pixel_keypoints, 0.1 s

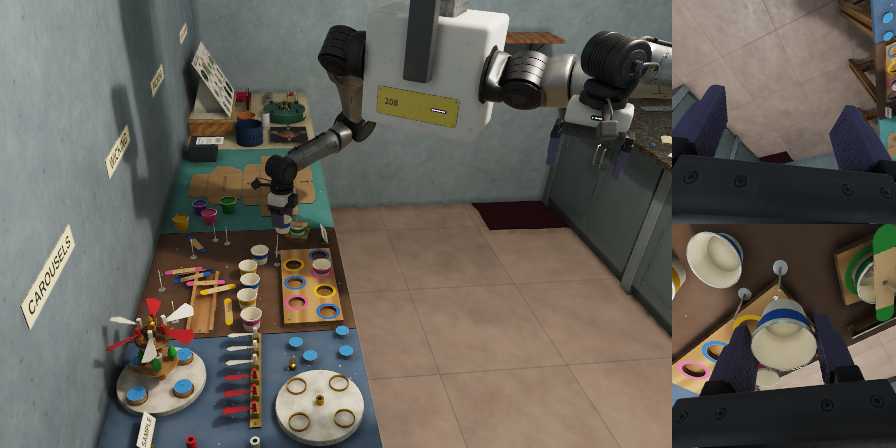R -168 -15 1668, -3 85 53, 35 -48 80, 52. L 421 -105 903, -3 85 53, -88 -27 39, 94. Base. Camera 1000, 3 -85 -53

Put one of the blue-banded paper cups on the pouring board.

R462446495460505496466489493 L766303500 B500500500
